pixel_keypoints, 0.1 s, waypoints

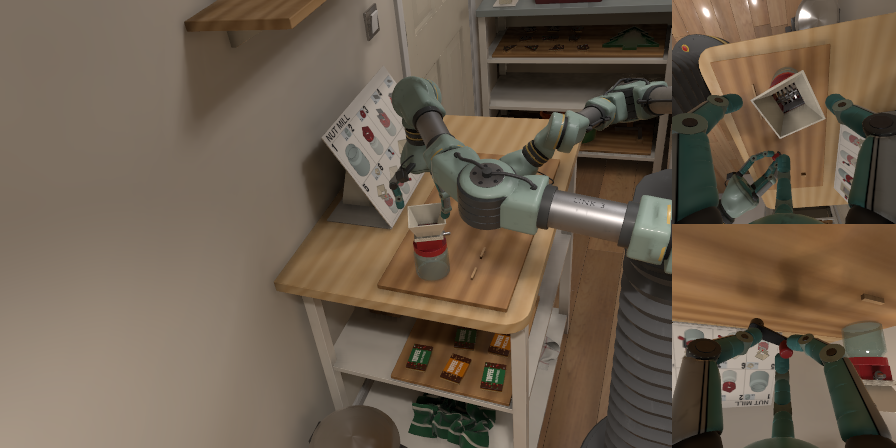R 357 -66 1513, -58 56 59, -54 28 -79, 27, tips 0 -37 146, 13 5 148, -13 5 148. L 197 -51 1333, 18 79 58, -98 11 16, 103, tips 0 60 147, 52 -30 146, -52 -30 146. Base. Camera 986, -18 -79 -58

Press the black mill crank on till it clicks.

R688423492648461485646470492t500500500i490499496m509498495 L585390500563467500618458500i500500500m500500500 B500500500
